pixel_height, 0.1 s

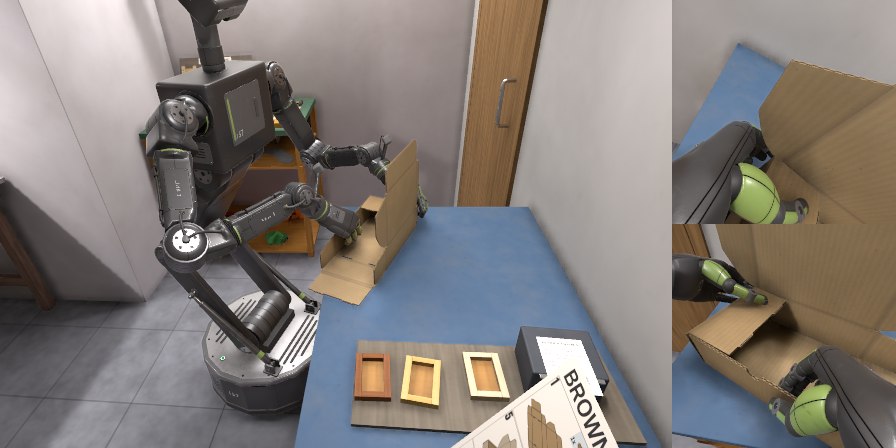R -9 654 984, 5 84 54, 96 11 -27, 0, tips 21 44 123, 20 55 124, 5 54 123, -12 51 120, -28 54 109. L 174 621 1034, -1 44 -90, -96 -27 -12, 60, tips 18 -16 125, 21 -89 128, 4 -94 126, -13 -98 122, -28 -94 107. Base. Camera 694, -3 54 84, 100 6 0

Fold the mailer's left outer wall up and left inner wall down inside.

R345233027499501504500t500535479i500481491m500492496r500497499l500500500 L408208069504498496483t498485497i500506498m500505499r500503500l500502501 B500500500
